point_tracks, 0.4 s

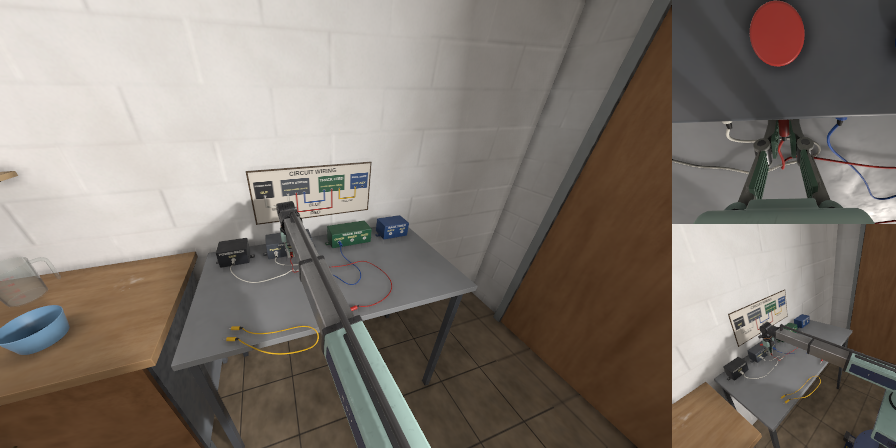R -211 139 1058, 0 86 50, 96 -14 25, 13. Base. Camera 1519, 0 -87 -49
0: (287.7, 230.8, 0.998)
1: (286.9, 253.0, 1.054)
2: (293.8, 251.7, 1.062)
base: (0.000, 0.000, 0.000)

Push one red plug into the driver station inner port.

0: (287.5, 229.7, 1.007)
1: (288.0, 251.4, 1.065)
2: (292.2, 250.7, 1.070)
